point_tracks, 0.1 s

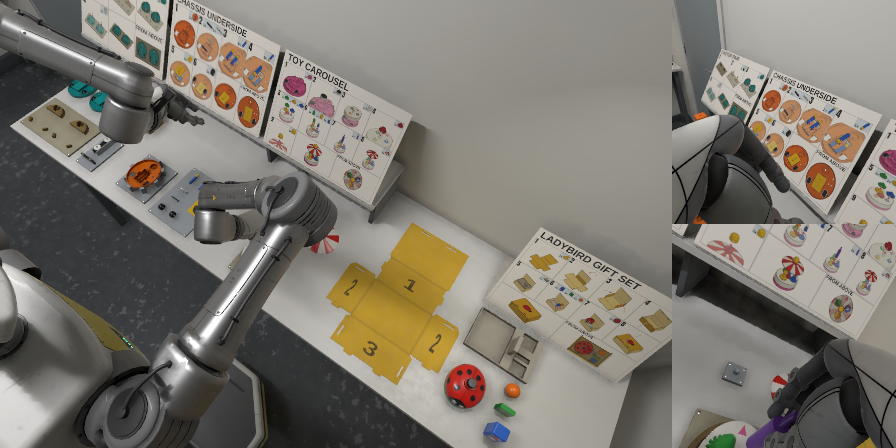R -224 29 1169, -4 46 89, 76 -56 32, 11, tips 16 36 134, 26 63 136, 7 63 135, -11 46 60. L -337 -265 983, 50 12 86, 49 78 -40, 15, tips 15 -29 134, 16 -73 135, 7 -47 80, -11 -43 71. Base. Camera 2015, 4 -48 -88
0: (250.6, 212.9, 1.063)
1: (252.2, 236.1, 1.164)
2: (261.1, 229.9, 1.174)
3: (0.016, 0.036, 0.134)
4: (0.026, 0.063, 0.136)
5: (0.007, 0.063, 0.135)
6: (-0.011, 0.046, 0.060)
10: (150.5, 93.2, 0.880)
11: (197.3, 117.8, 0.976)
12: (192.2, 108.1, 0.990)
13: (0.015, -0.029, 0.134)
14: (0.016, -0.073, 0.135)
15: (0.007, -0.047, 0.080)
16: (-0.011, -0.043, 0.071)
base: (0.000, 0.000, 0.000)

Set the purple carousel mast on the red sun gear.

0: (248.6, 219.0, 1.066)
1: (251.9, 240.5, 1.169)
2: (257.6, 236.5, 1.176)
3: (0.017, 0.048, 0.130)
4: (0.024, 0.055, 0.133)
5: (0.007, 0.058, 0.133)
